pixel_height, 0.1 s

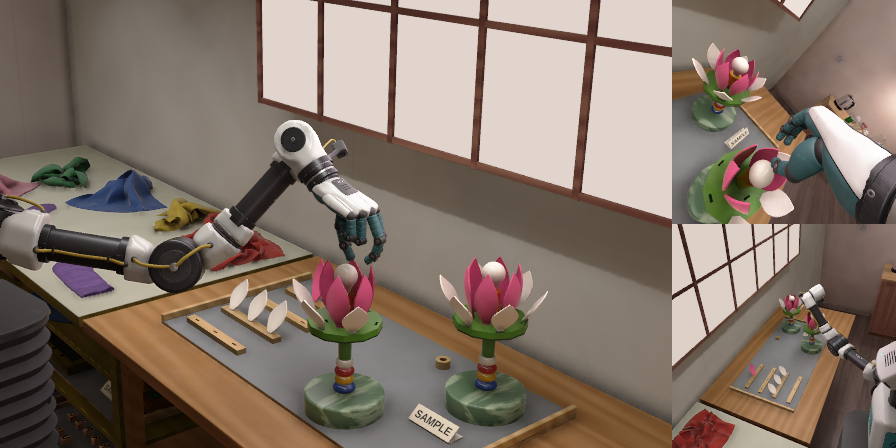R 50 597 1549, 10 99 -12, 81 -15 -56, 27, tips 15 24 124, 24 66 125, 6 66 125, -10 40 63, -22 40 57. Base. Camera 915, 0 33 94, 100 -1 0

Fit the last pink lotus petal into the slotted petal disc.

R357241320496484503496t500503500i500501500m500500500r500500502l500500501 B500500500
